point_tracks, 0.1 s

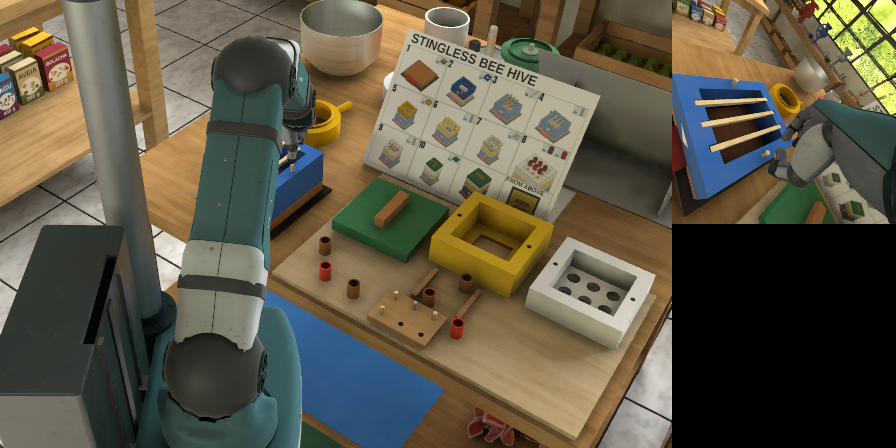R -79 -136 1533, -1 73 68, 9 -68 73, 7, tips 18 31 106, 18 63 108, 6 43 74. Base. Camera 1053, 4 -75 -66
0: (292.5, 100.0, 1.452)
1: (293.0, 156.6, 1.524)
2: (294.8, 148.1, 1.543)
3: (0.018, 0.031, 0.106)
4: (0.018, 0.063, 0.108)
5: (0.006, 0.043, 0.074)
base: (0.000, 0.000, 0.000)

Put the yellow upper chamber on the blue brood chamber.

0: (292.5, 96.3, 1.447)
1: (293.0, 153.3, 1.519)
2: (294.8, 144.8, 1.538)
5: (0.007, 0.043, 0.074)
